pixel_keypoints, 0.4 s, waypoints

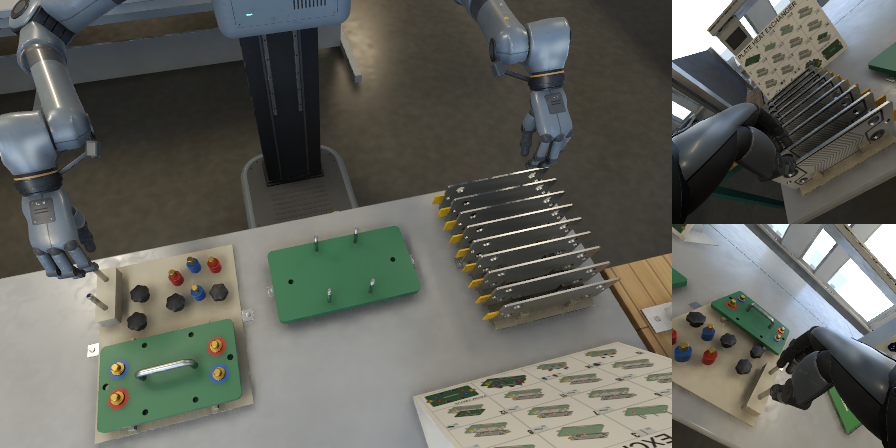R -442 58 744, 1 58 81, 24 79 -57, 27, tips 17 25 123, 25 68 124, 6 69 125, -15 69 121. L 404 -142 870, 1 60 80, -25 -77 59, 16, tips 16 -31 124, 25 -63 125, 6 -63 124, -13 -40 67. Base. Camera 803, 2 -52 -86

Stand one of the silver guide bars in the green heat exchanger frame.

R214493511252538508250566512t500499500i500500500r500500500 L714329505688392502696406507t500500500i500500499m500500500r500500500 B500500500
